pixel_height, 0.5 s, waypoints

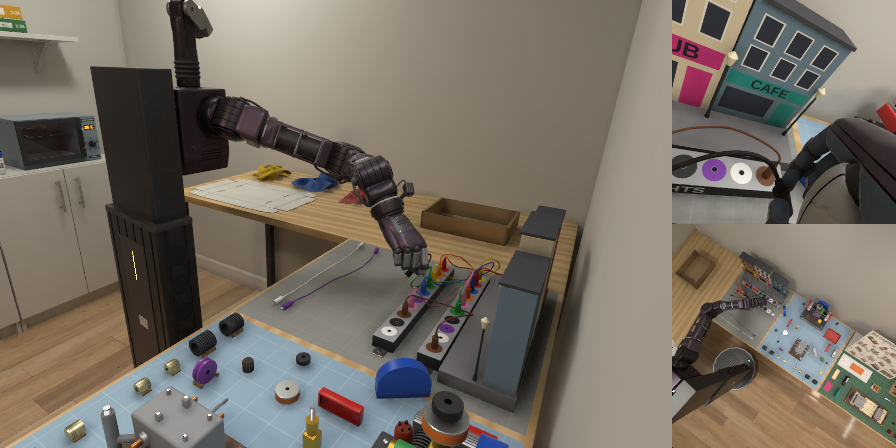R 155 354 701, 13 99 6, 46 -1 -89, 2, tips 15 29 90, 15 49 91, 6 37 53, -9 36 47, -18 35 42. Base. Camera 490, 1 35 94, 100 -3 0

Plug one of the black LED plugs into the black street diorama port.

R440270137514536454498t501508496i501494497m500500500r500500500l500500500 B500500500
